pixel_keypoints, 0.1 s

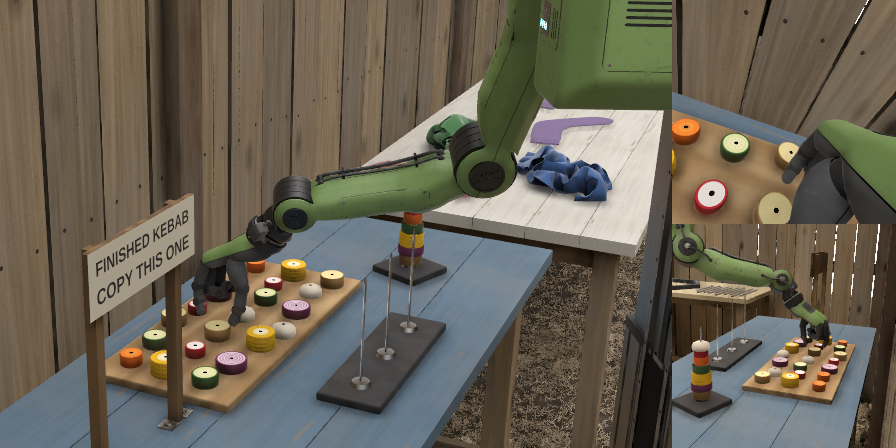R -185 138 1748, -15 97 18, -83 -22 51, 31, tips 15 15 124, 15 78 125, 6 44 75, -10 41 66. Base. Camera 802, 3 -94 -35

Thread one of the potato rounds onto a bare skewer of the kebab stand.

R391536505393652506371641504t500505500i500496500m500500500r500500501 B500500500
